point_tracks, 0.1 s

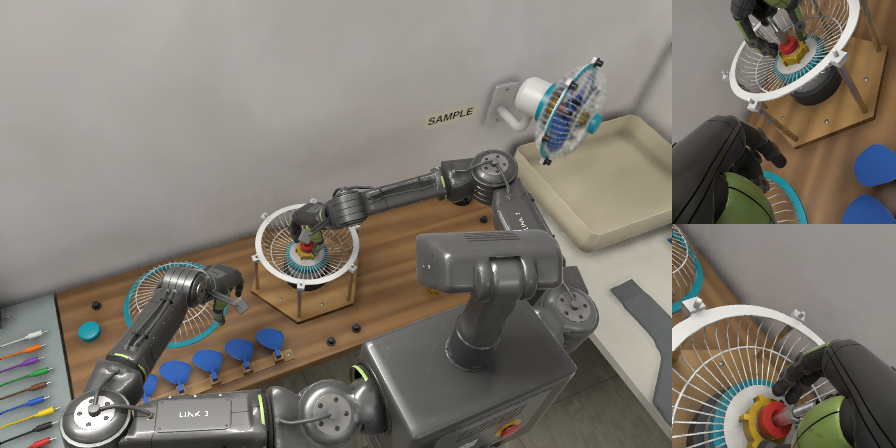R -68 45 1402, -6 65 75, -69 -57 44, 39, tips 15 19 124, 23 73 126, 6 73 125, -10 42 57, -22 41 52. L -223 171 1270, -4 66 75, -37 69 -62, 39, tips 15 -9 124, 15 -83 125, 6 -43 74, -10 -40 66, -21 -39 60. Base. Camera 1222, 6 -65 -76
0: (307.1, 207.4, 1.311)
1: (314.5, 249.7, 1.389)
2: (297.4, 234.8, 1.415)
3: (0.015, 0.019, 0.124)
4: (0.023, 0.073, 0.126)
5: (0.006, 0.073, 0.125)
6: (-0.010, 0.042, 0.057)
7: (-0.022, 0.041, 0.052)
10: (223.4, 270.1, 1.180)
11: (222.1, 315.3, 1.252)
12: (235.6, 293.5, 1.289)
13: (0.015, -0.009, 0.124)
14: (0.015, -0.083, 0.125)
15: (0.006, -0.043, 0.074)
16: (-0.010, -0.040, 0.066)
17: (-0.021, -0.039, 0.060)
base: (0.000, 0.000, 0.000)

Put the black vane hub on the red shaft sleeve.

0: (307.8, 204.0, 1.304)
1: (321.9, 252.5, 1.372)
2: (291.7, 226.2, 1.418)
3: (0.015, -0.004, 0.124)
4: (0.023, 0.097, 0.125)
5: (0.006, 0.097, 0.125)
6: (-0.010, 0.039, 0.062)
7: (-0.021, 0.040, 0.056)
10: (243.0, 286.5, 1.189)
11: (240.2, 326.7, 1.266)
12: (254.9, 313.0, 1.290)
13: (0.015, -0.020, 0.125)
14: (0.015, -0.071, 0.125)
15: (0.007, -0.043, 0.074)
